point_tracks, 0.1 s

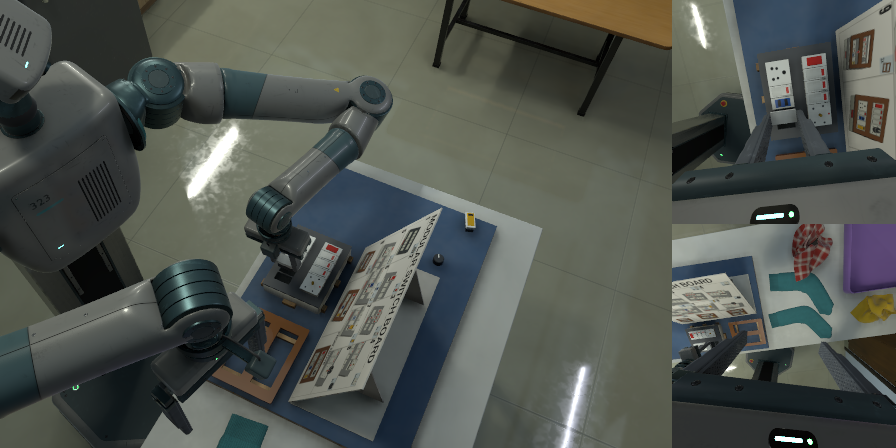R -158 224 873, -3 56 83, -65 62 -44, 128. L -113 83 1422, 4 42 91, 90 37 -22, 44. Base. Camera 2133, 3 -56 -83
0: (209.0, 351.1, 0.774)
1: (258.5, 347.3, 0.906)
2: (179.7, 425.5, 0.841)
10: (278.0, 238.5, 1.313)
11: (297.4, 265.2, 1.415)
12: (272.2, 254.5, 1.428)
base: (0.000, 0.000, 0.000)

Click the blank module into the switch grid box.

0: (209.1, 350.9, 0.774)
1: (258.5, 347.3, 0.906)
2: (179.8, 425.4, 0.841)
10: (278.2, 239.0, 1.315)
11: (295.1, 264.7, 1.418)
12: (274.7, 256.0, 1.429)
base: (0.000, 0.000, -0.001)
